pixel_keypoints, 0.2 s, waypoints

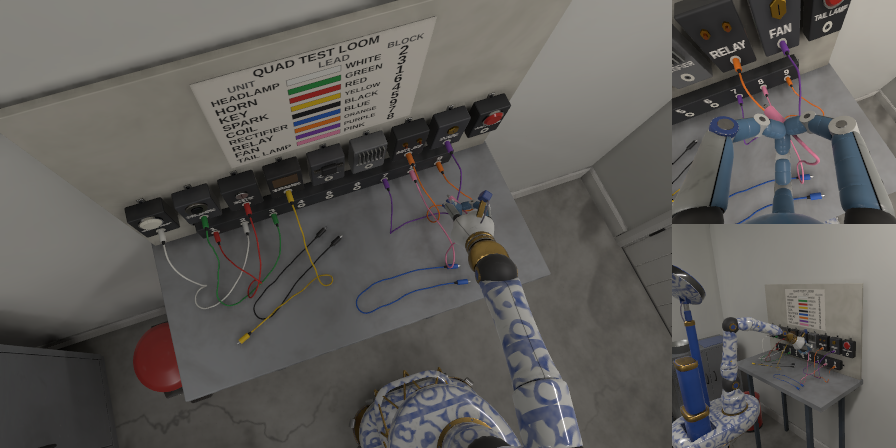R 286 -40 1060, -4 -53 85, 81 48 33, 0, tips 0 -6 130, 8 3 134, -9 3 134. Base. Camera 1225, 0 -32 -95

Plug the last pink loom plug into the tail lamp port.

R646499530631449521641460523t500514490i476487475m524488475 B500500500
